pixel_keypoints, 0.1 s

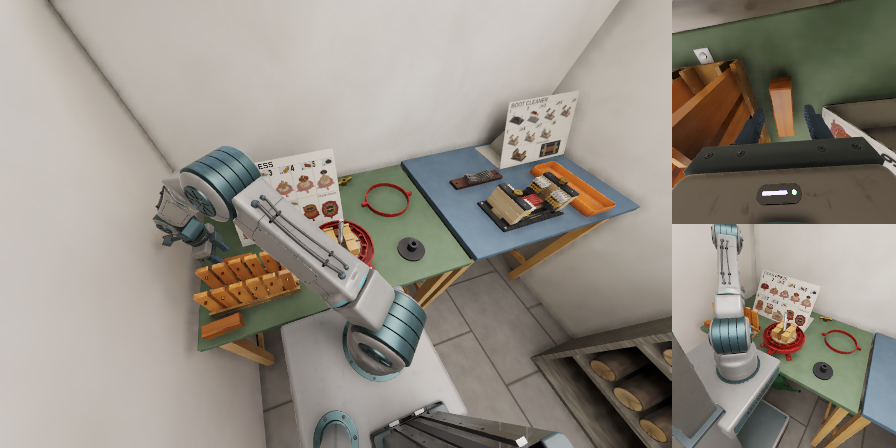R -388 113 775, 20 58 79, -25 -75 61, 58. Base. Camera 763, 0 -60 -80

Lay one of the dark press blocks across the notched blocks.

R365521505388562504389534504 B500500500
